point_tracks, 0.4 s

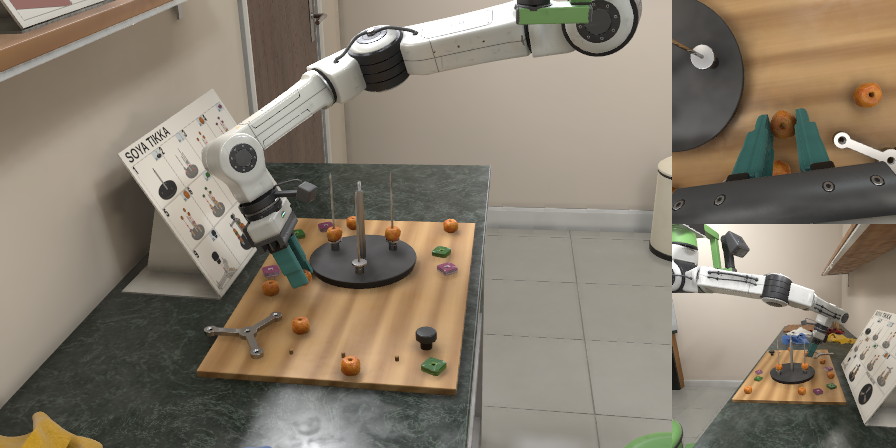R -59 84 1329, 45 84 30, -17 41 -90, 26. Base. Camera 1494, -6 -91 -41
0: (265.3, 212.2, 1.293)
1: (302.1, 267.0, 1.350)
2: (296.3, 279.8, 1.308)
base: (0.000, 0.000, 0.000)

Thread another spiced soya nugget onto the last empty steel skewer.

0: (297.1, 144.7, 1.279)
1: (331.8, 201.9, 1.339)
2: (329.8, 212.4, 1.300)
